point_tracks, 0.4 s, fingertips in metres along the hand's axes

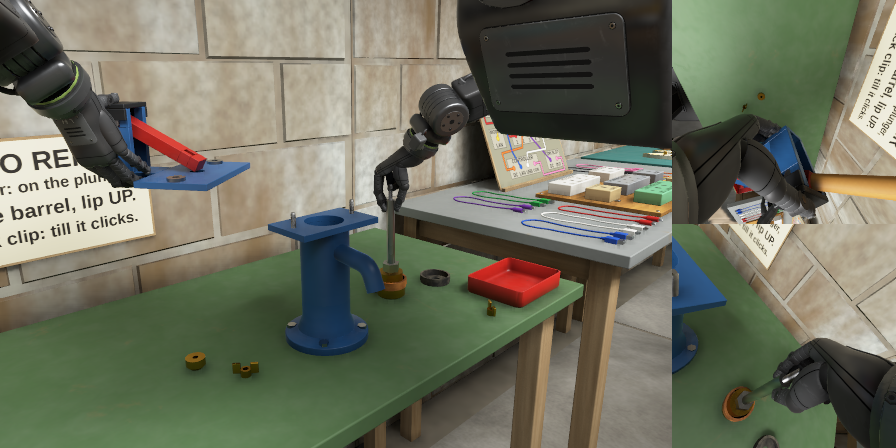R 106 -34 972, 4 97 26, -79 -13 60, 7, tips 11 30 104, 20 51 106, 5 47 103, -8 35 48, -18 34 43. L -278 -110 660, 15 -20 97, -9 -98 -19, 81, tips 13 10 103, 19 -95 102, 4 -94 105, -9 -96 100, -24 -82 89. Base. Camera 414, -2 -96 -27
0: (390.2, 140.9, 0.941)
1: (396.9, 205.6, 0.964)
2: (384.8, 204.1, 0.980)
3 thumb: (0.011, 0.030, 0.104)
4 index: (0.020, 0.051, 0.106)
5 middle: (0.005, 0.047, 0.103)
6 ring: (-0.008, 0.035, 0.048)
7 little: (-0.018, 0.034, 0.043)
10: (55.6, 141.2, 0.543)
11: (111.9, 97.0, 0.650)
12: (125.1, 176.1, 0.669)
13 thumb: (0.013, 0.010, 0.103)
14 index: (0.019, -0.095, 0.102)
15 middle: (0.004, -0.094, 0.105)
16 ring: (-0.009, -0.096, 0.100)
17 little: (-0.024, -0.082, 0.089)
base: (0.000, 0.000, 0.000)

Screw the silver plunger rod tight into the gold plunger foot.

0: (390.2, 140.6, 0.942)
1: (392.7, 205.4, 0.966)
2: (386.8, 203.3, 0.983)
3 thumb: (0.013, 0.033, 0.102)
4 index: (0.019, 0.047, 0.104)
5 middle: (0.005, 0.046, 0.103)
7 little: (-0.018, 0.035, 0.043)
10: (54.7, 139.8, 0.542)
11: (110.5, 96.7, 0.649)
12: (125.1, 173.0, 0.668)
13 thumb: (0.016, -0.033, 0.103)
14 index: (0.016, -0.048, 0.106)
15 middle: (0.004, -0.062, 0.105)
16 ring: (-0.010, -0.074, 0.105)
